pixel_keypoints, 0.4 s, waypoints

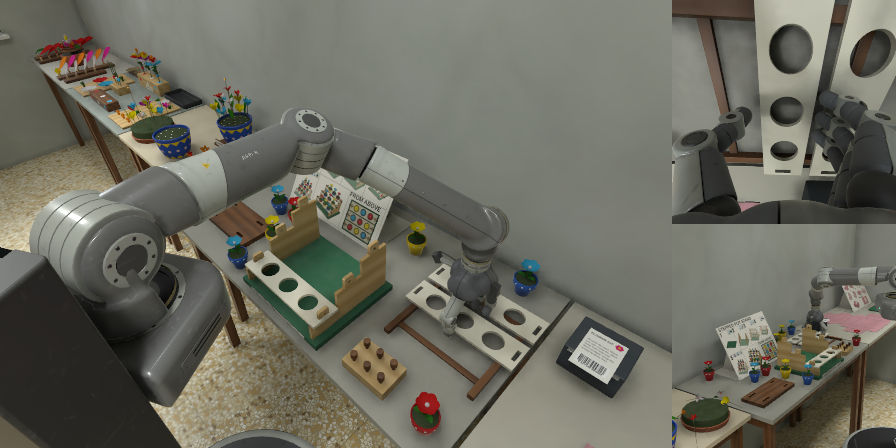R 311 221 979, 6 77 63, 74 -46 49, 88, tips 0 -57 176, 30 54 178, 0 55 178, -30 54 178. Base. Camera 856, -6 -77 -63

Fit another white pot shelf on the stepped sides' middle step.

R631591514610662511637621514i500500500m500500500r500500500 B500500500
